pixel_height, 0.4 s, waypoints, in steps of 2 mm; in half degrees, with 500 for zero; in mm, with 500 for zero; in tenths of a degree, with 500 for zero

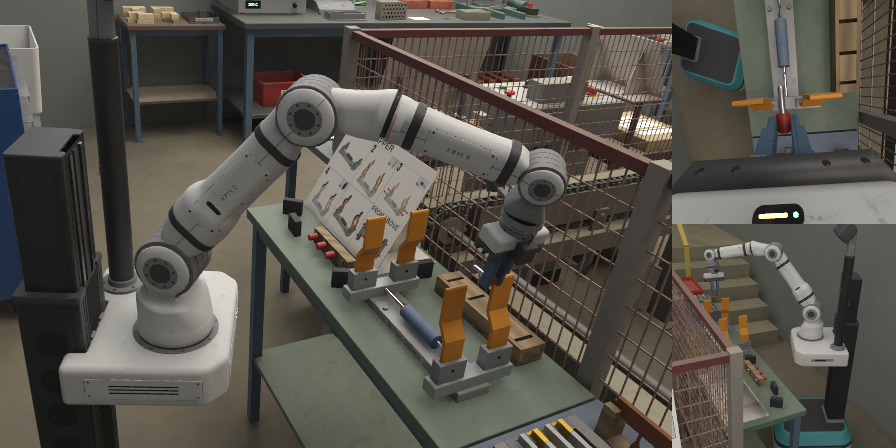R 326 573 937, -10 97 21, 89 0 46, 16. Base. Camera 1657, 4 46 89, 100 -9 0

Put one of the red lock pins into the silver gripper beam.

R520354480499500500484 B500500500
